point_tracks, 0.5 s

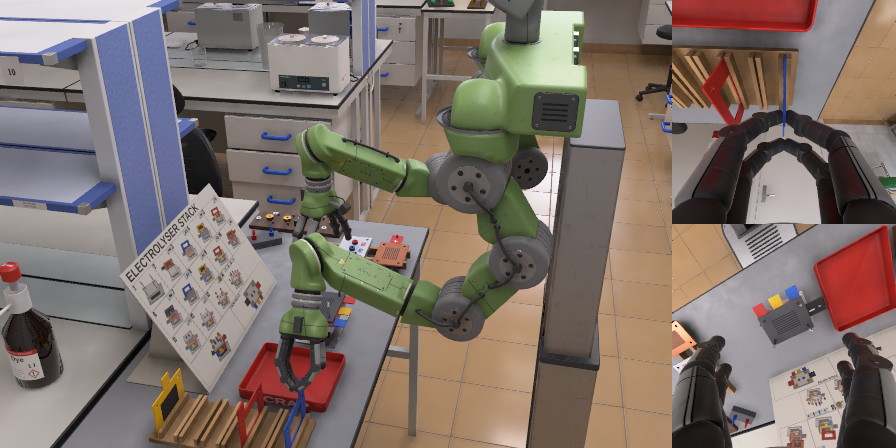R -33 50 1677, 4 88 48, -66 38 -65, 126, tips 18 -74 147, 18 74 147, -18 73 147, -18 -74 147. L -75 313 1406, -11 99 -3, 96 10 -25, 0, tips 19 6 146, 18 -6 146, -18 -4 146, -18 5 145. Base. Camera 1076, -4 -88 -48
0: (318.3, 198.5, 1.620)
1: (341.1, 232.1, 1.725)
2: (299.2, 257.1, 1.630)
3: (0.018, -0.074, 0.147)
4: (0.018, 0.074, 0.147)
5: (-0.018, 0.073, 0.147)
6: (-0.018, -0.074, 0.147)
10: (303.3, 321.5, 1.410)
11: (301.4, 383.3, 1.404)
12: (291.8, 381.7, 1.409)
13: (0.019, 0.006, 0.146)
14: (0.018, -0.006, 0.146)
15: (-0.018, -0.004, 0.146)
16: (-0.018, 0.005, 0.145)
base: (0.000, 0.000, 0.000)

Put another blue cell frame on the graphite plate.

0: (318.3, 198.4, 1.620)
1: (341.1, 232.1, 1.725)
2: (299.2, 257.1, 1.630)
3: (0.018, -0.073, 0.148)
10: (304.9, 302.2, 1.397)
11: (300.9, 364.7, 1.386)
12: (291.3, 362.9, 1.392)
13: (0.019, -0.018, 0.131)
14: (0.018, 0.028, 0.124)
15: (-0.018, 0.028, 0.123)
16: (-0.018, -0.025, 0.124)
